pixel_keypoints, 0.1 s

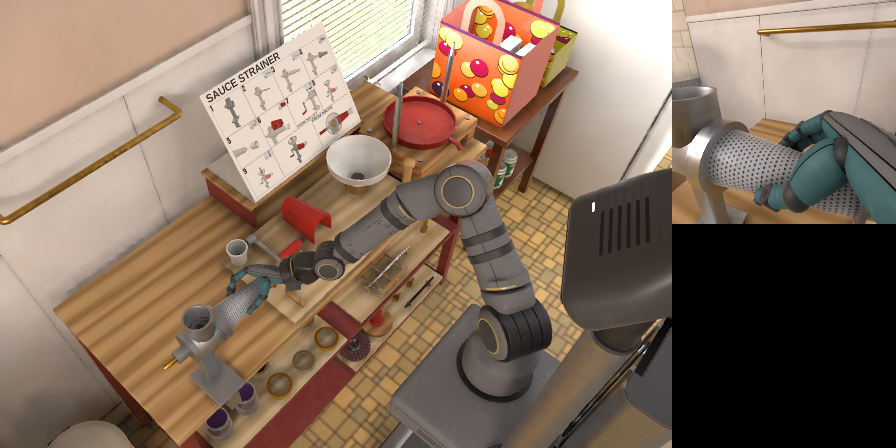R -200 162 1212, -56 81 20, -75 -59 29, 42, tips 12 11 105, 17 66 105, 3 65 105. Base. Camera 1220, 1 -63 -78

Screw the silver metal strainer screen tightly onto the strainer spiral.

R423533514411619496397606505t504539487i500476494m501486495 B500500500
